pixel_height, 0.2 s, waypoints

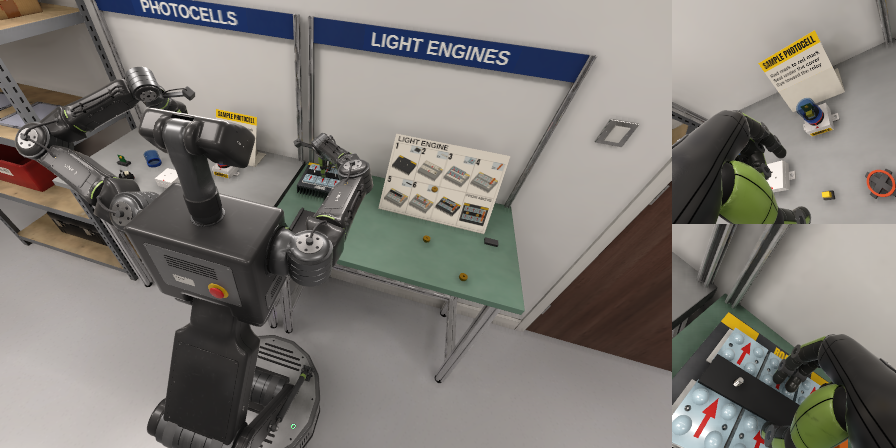R -3 794 1118, 0 100 2, 27 -2 96, 38, tips 15 20 124, 25 73 125, 6 73 125, -10 43 56, -22 41 51. L -458 537 925, 0 100 -1, 3 -1 -100, 36, tips 15 -12 124, 15 -82 125, 6 -43 74, -10 -40 66, -22 -39 59. Base. Camera 870, 4 70 71, 100 -5 0

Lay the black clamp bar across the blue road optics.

R325170080500500500501t500500500i500500500m500501500r500499500l501499501 L183133333500500500501i500500500m500500500r500500500l500500500 B500500500
